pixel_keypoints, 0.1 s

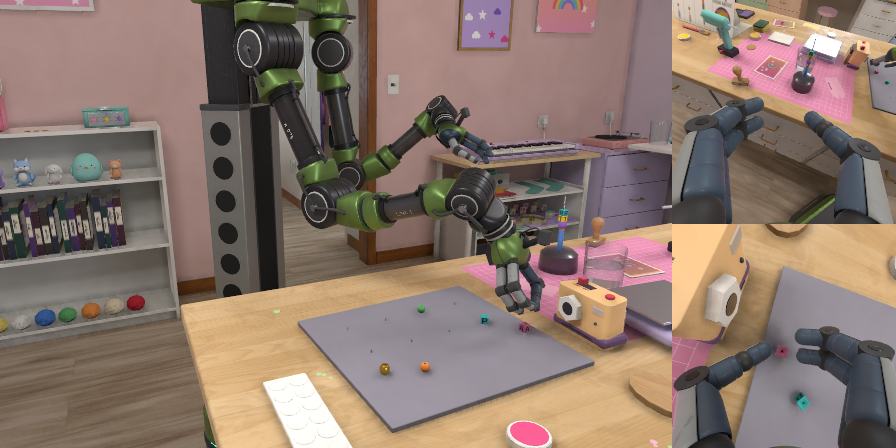R 347 155 939, 24 93 -29, -71 -3 -71, 23, tips 0 -20 130, 12 19 131, -12 19 131. L 398 -183 1463, 58 65 -49, -75 20 -63, 44, tips 0 31 145, 12 -30 146, -12 -30 146. Base. Camera 467, -2 -96 -28

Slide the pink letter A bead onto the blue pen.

R671538497699631499687635495t500499500i500500500m500500500 L613363500636402502648398498t500500500i500500500m500500500 B500500500
